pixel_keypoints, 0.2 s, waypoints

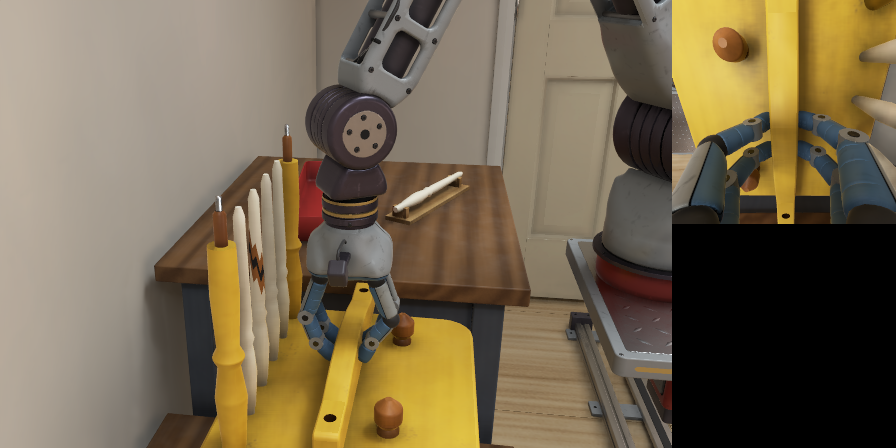R 16 135 794, 1 93 36, -99 -5 14, 19, tips 18 -17 146, 18 18 146, -18 18 146, -18 -17 146. Base. Camera 1191, 0 -93 -36

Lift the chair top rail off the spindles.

R513543505524686506502683503t500525488i500464480m500463480r500536480 B500500500
